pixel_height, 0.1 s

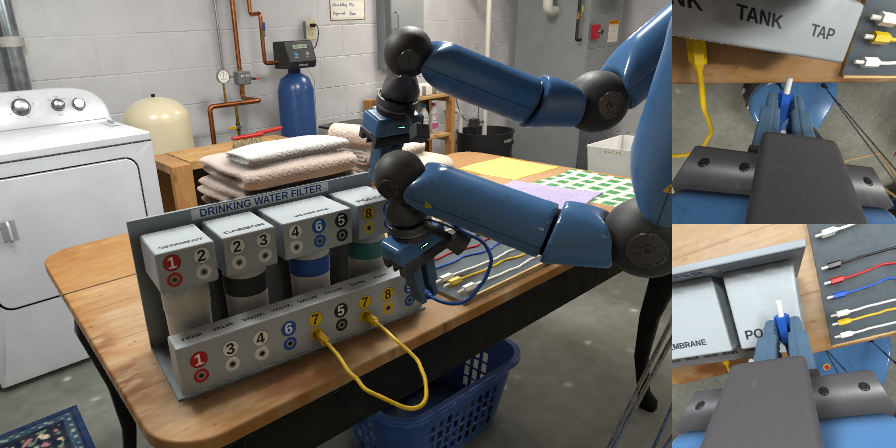R 68 236 923, -18 93 31, 85 0 52, 14. L 125 405 796, 20 95 24, 81 -30 51, 14. Base. Camera 485, -2 33 94, 100 5 0

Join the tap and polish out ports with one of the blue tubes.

R378174249499499500486 L424292076499501500486
